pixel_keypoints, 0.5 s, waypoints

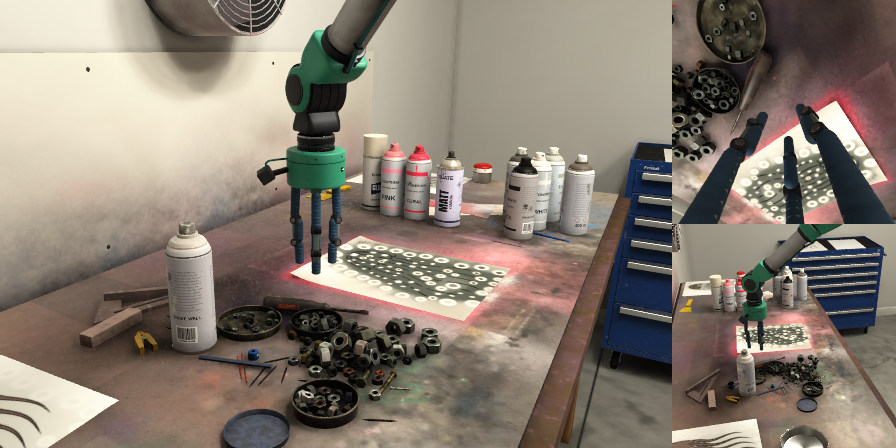R -36 62 1028, -1 95 30, -88 -15 44, 52. Camera 433, 1 -96 -29

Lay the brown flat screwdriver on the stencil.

R456480443474590435441573452
